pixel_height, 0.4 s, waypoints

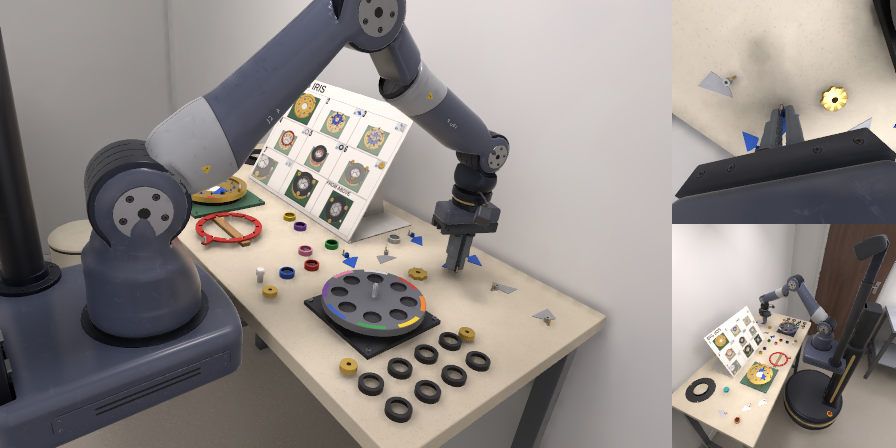R 271 441 803, -1 100 0, -96 -1 -28, 8. Base. Camera 468, 4 43 90, 100 -9 0

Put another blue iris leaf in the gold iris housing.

R441233082499489500492 B500500500
